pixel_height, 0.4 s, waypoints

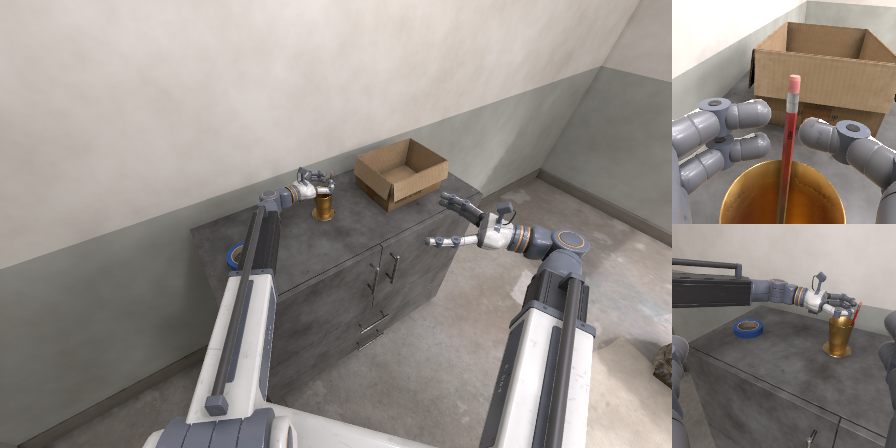R 242 459 477, -90 7 44, 44 -5 90, 126, tips 0 -75 146, 12 74 147, -12 74 147. L -27 603 837, 73 12 67, 68 0 -73, 16, tips 0 18 130, 12 -16 131, -12 -16 131. Camera 752, 0 70 71, 100 0 0

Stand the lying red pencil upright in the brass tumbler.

R438218293500500500500 L318178171490500510543t500521508i500478508m500478507
